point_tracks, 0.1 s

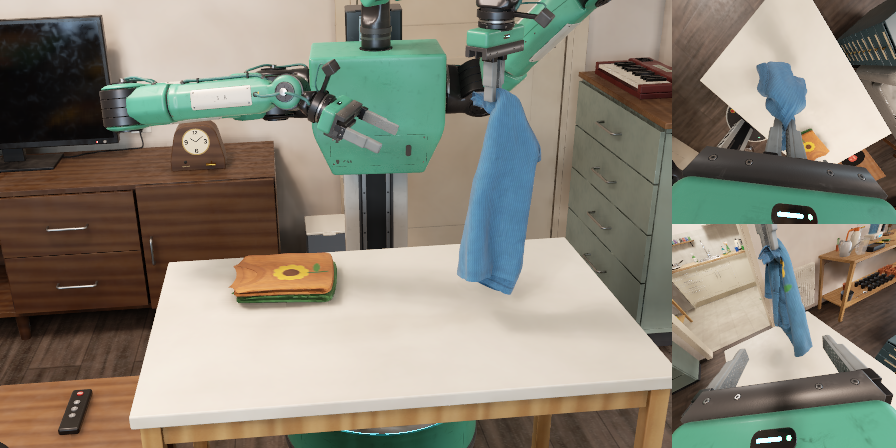R 93 -170 1571, 89 44 -15, -33 38 -86, 110. L 286 -237 1466, 3 92 39, -73 28 -62, 7. Base. Camera 1586, -3 -92 -39
0: (328.4, 110.1, 1.588)
1: (391.7, 126.7, 1.627)
2: (372.9, 145.9, 1.515)
10: (495.1, 26.3, 1.419)
11: (487.3, 94.4, 1.457)
12: (496.3, 91.7, 1.474)
base: (0.000, 0.000, 0.000)

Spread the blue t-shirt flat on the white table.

0: (328.2, 109.9, 1.589)
1: (391.5, 126.5, 1.627)
2: (372.6, 145.7, 1.515)
10: (494.3, 26.1, 1.420)
11: (487.1, 94.4, 1.457)
12: (495.0, 91.3, 1.476)
